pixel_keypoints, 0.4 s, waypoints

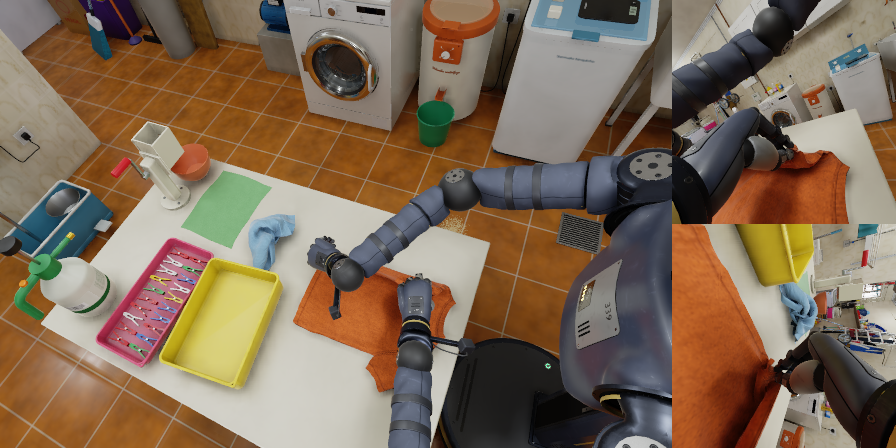R -13 88 1073, 32 -8 94, -93 -22 30, 0, tips 14 41 125, 22 52 126, 2 47 124, -13 47 122, -28 48 109. L 221 157 964, 31 -4 95, 9 100 1, 0, tips 15 -40 125, 22 -53 126, 5 -50 125, -13 -47 121, -28 -49 110. Base. Camera 1879, -12 -53 -84

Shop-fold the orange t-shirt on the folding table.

R478560500498550500491547500t505537480i496476489m502494496l500500500 L583613501589605501587588501t505463480i497523489m500510495r500500500
